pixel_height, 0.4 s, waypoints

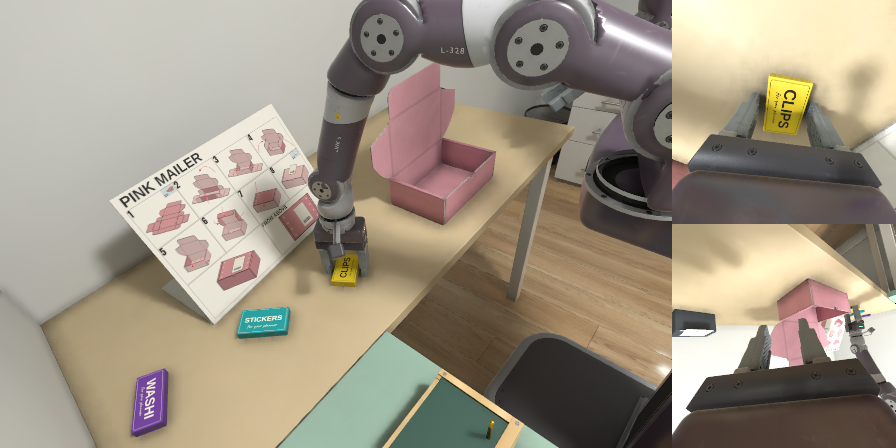R 468 447 916, -78 62 0, 0 0 -100, 40. L -66 589 565, 0 100 0, -98 0 21, 66. Base. Camera 605, -10 64 77, 99 15 0

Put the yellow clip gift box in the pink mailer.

R551099158500500500500 L346266015501501499492 B500500500
